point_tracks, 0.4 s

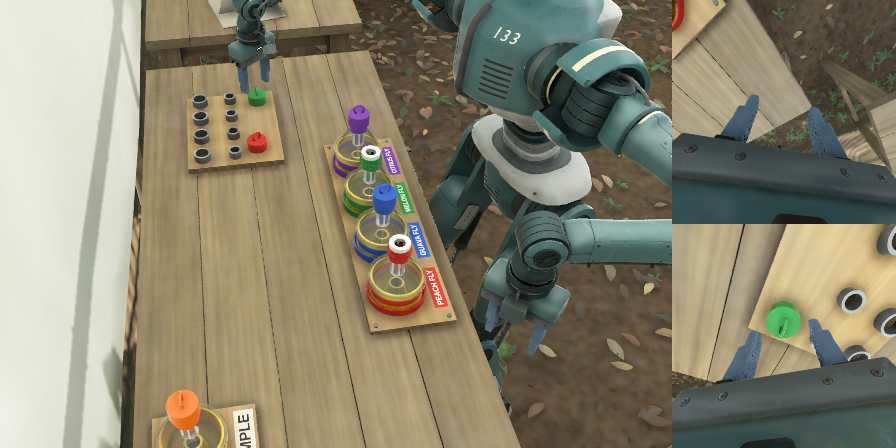R -201 -352 1728, -1 70 72, -66 53 -53, 58. L 270 168 1066, -1 71 71, 80 43 -42, 59. Base. Camera 1053, 0 -70 -71
0: (250.6, 38.5, 1.642)
1: (265.4, 74.8, 1.749)
2: (242.6, 88.1, 1.708)
10: (527.3, 282.2, 0.981)
11: (535.1, 345.7, 1.050)
12: (488.3, 320.1, 1.083)
base: (0.000, 0.000, 0.000)

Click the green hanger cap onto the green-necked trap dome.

0: (252.0, 52.8, 1.668)
1: (266.5, 87.7, 1.775)
2: (244.1, 101.1, 1.733)
10: (527.3, 282.2, 0.981)
11: (535.1, 345.7, 1.050)
12: (488.4, 320.0, 1.083)
